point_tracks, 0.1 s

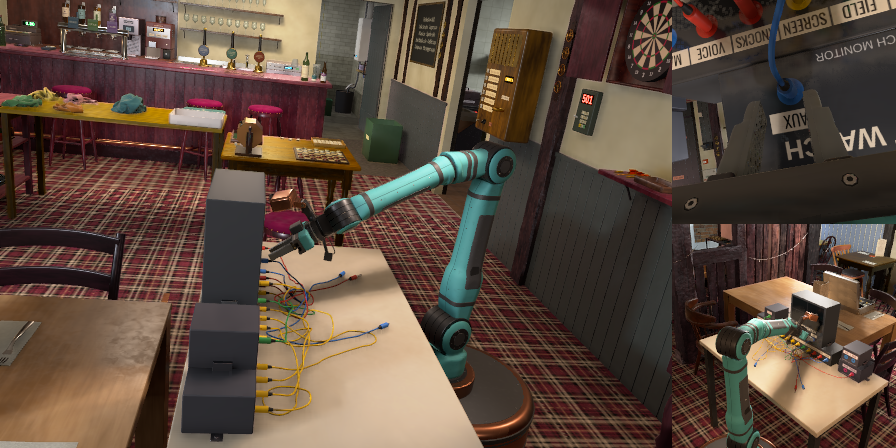R -177 83 1630, -87 47 12, 5 33 -94, 31. Camera 767, 12 -94 -32
0: (309.4, 232.4, 1.616)
1: (273.3, 248.8, 1.654)
2: (272.4, 255.7, 1.606)

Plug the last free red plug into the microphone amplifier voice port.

0: (316.2, 224.6, 1.607)
1: (284.5, 242.6, 1.665)
2: (280.6, 248.8, 1.616)
